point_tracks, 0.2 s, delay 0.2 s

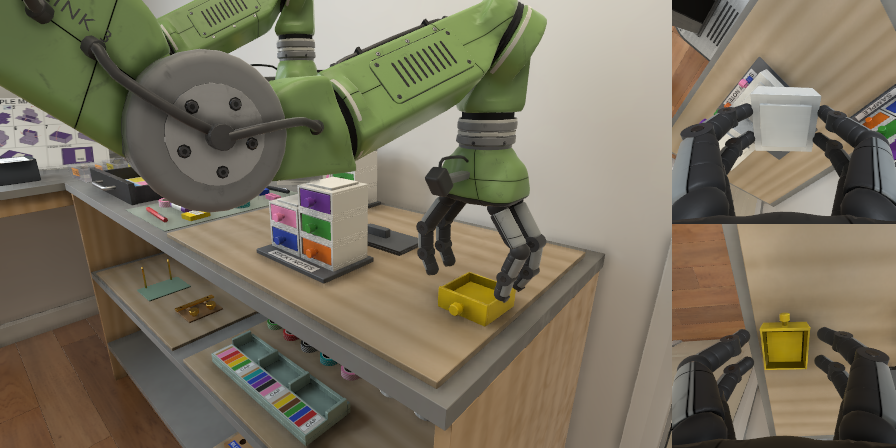R 164 56 489, 3 95 32, -66 -22 72, 75, tips 18 -45 147, 18 45 147, -18 45 147, -18 -46 147. L -58 -116 692, 2 95 32, 5 -32 95, 70, tips 18 44 147, 18 -42 146, -18 -42 147, -18 44 147. Base. Camera 275, -2 -95 -32
0: (481.5, 171.0, 0.450)
1: (511.0, 283.4, 0.455)
2: (439.1, 258.9, 0.523)
3: (0.018, -0.045, 0.147)
4: (0.018, 0.045, 0.147)
5: (-0.018, 0.045, 0.147)
6: (-0.018, -0.046, 0.147)
10: (296.8, 78.9, 0.654)
11: (303.9, 150.0, 0.735)
12: (297.0, 158.8, 0.650)
13: (0.018, 0.044, 0.147)
14: (0.018, -0.042, 0.146)
15: (-0.018, -0.042, 0.147)
16: (-0.018, 0.044, 0.147)
base: (0.000, 0.000, 0.000)

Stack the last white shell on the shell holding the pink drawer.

0: (481.6, 171.2, 0.451)
1: (511.4, 283.7, 0.455)
2: (439.0, 259.0, 0.523)
3: (0.018, -0.046, 0.147)
4: (0.018, 0.046, 0.147)
5: (-0.018, 0.046, 0.147)
10: (294.7, 79.4, 0.649)
11: (304.2, 151.6, 0.722)
12: (292.5, 159.1, 0.652)
13: (0.018, 0.040, 0.147)
14: (0.018, -0.035, 0.146)
15: (-0.018, -0.035, 0.147)
16: (-0.018, 0.035, 0.147)
